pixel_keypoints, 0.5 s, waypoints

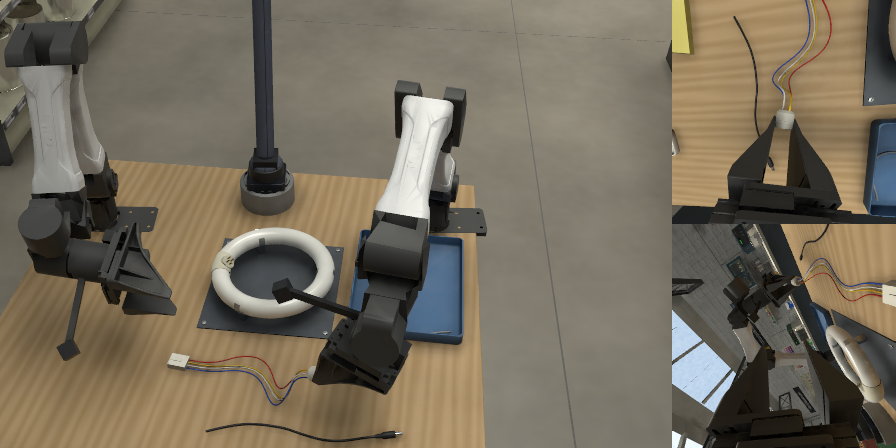R -236 108 1097, 99 15 -5, -4 54 84, 48. L -20 204 1089, -29 76 58, 40 -46 80, 21. Camera 933, 1 -76 -65

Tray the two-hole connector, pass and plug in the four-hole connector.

R247595500326597498333632502 L506608513468687499455698505
